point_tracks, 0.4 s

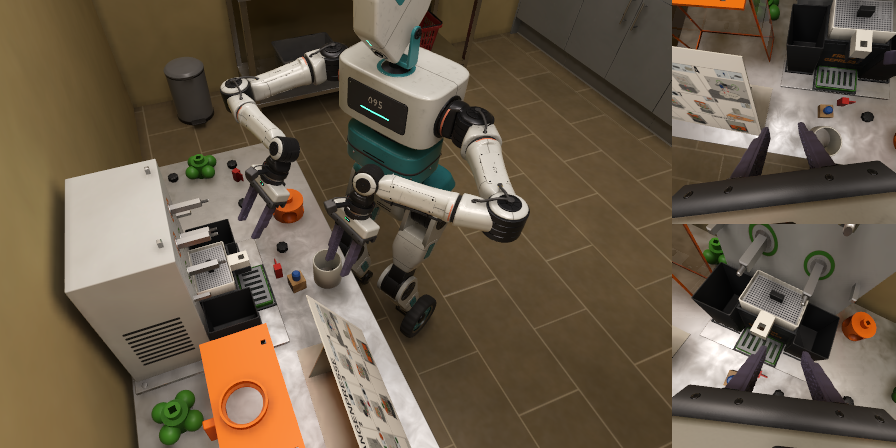R -241 4 1286, -44 74 52, -59 -67 45, 64. L 5 102 1188, -27 78 57, -61 -59 53, 52. Base. Camera 1190, 0 -66 -75
0: (264.0, 191.2, 1.224)
1: (256.4, 234.7, 1.267)
2: (241.2, 214.5, 1.305)
10: (350.1, 226.5, 1.120)
11: (328.5, 253.8, 1.207)
12: (345.5, 271.6, 1.169)
base: (0.000, 0.000, 0.000)

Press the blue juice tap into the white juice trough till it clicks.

0: (255.0, 165.1, 1.299)
1: (256.9, 205.4, 1.360)
2: (237.3, 189.5, 1.386)
10: (324.4, 224.9, 1.208)
11: (304.0, 249.0, 1.295)
12: (316.8, 266.8, 1.254)
